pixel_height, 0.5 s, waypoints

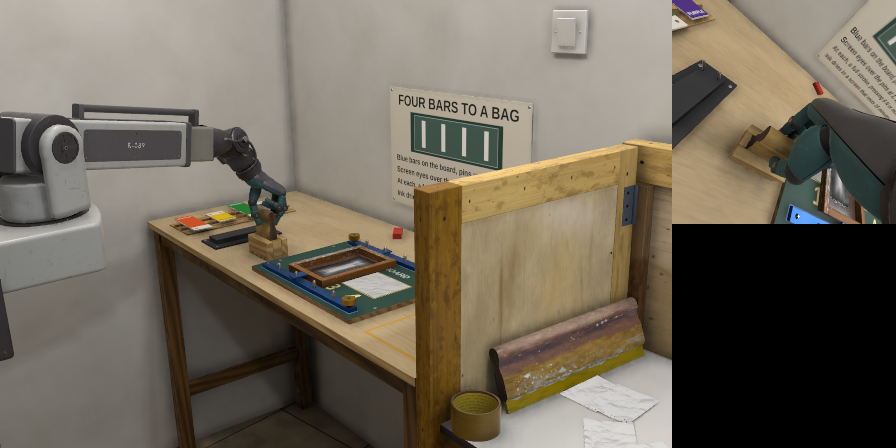R -199 550 1858, -10 99 -5, 85 11 51, 27, tips 15 25 122, 24 67 123, 6 67 123, -8 28 68, -17 30 59. Base. Camera 645, -1 29 96, 100 4 0

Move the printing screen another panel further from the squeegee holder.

R266205132500503500501t500501500i500502499m500503500r499502508l499501511 B500500500
